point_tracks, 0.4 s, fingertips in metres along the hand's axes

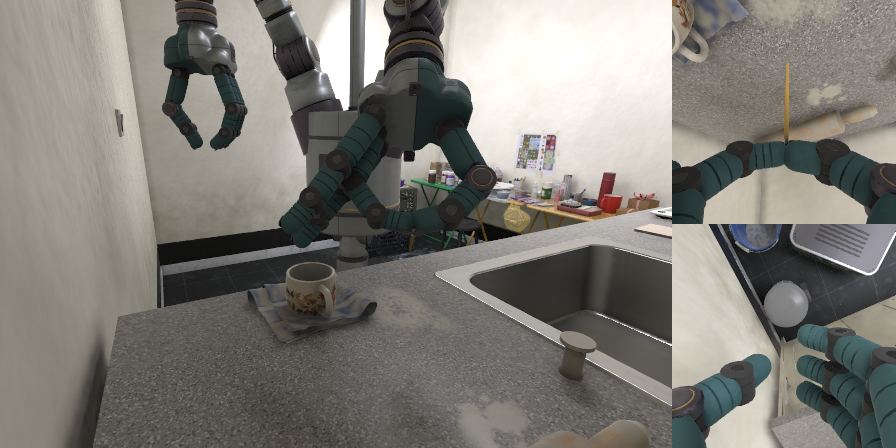R -301 -205 831, 0 96 27, 100 -1 2, 28, tips 0 -29 232, 37 27 234, 0 27 234, -37 27 234. L 90 9 421, -8 94 -33, 98 3 -17, 0, tips 0 13 207, 37 -143 224, 0 -8 210, -37 -136 228. Camera 288, 0 -96 -28
0: (202.1, 81.4, 0.798)
1: (197.0, 136.0, 0.830)
2: (217.5, 136.0, 0.831)
3 thumb: (0.000, -0.029, 0.232)
4 index: (0.037, 0.027, 0.234)
5 middle: (0.000, 0.027, 0.234)
6 ring: (-0.037, 0.027, 0.234)
10: (411.3, 144.0, 0.461)
11: (418.7, 231.1, 0.419)
12: (401.6, 230.6, 0.423)
13 thumb: (0.000, 0.013, 0.207)
14 index: (0.037, -0.143, 0.224)
15 middle: (0.000, -0.008, 0.210)
16 ring: (-0.037, -0.136, 0.228)

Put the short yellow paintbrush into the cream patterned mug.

0: (201.9, 81.5, 0.798)
1: (196.8, 136.0, 0.830)
2: (217.3, 136.0, 0.831)
3 thumb: (0.000, -0.030, 0.232)
5 middle: (0.000, 0.028, 0.235)
6 ring: (-0.037, 0.027, 0.235)
10: (382.6, 145.4, 0.491)
11: (387.2, 222.5, 0.436)
12: (371.0, 222.1, 0.440)
13 thumb: (0.000, -0.002, 0.197)
15 middle: (0.000, 0.018, 0.192)
16 ring: (-0.037, -0.142, 0.224)
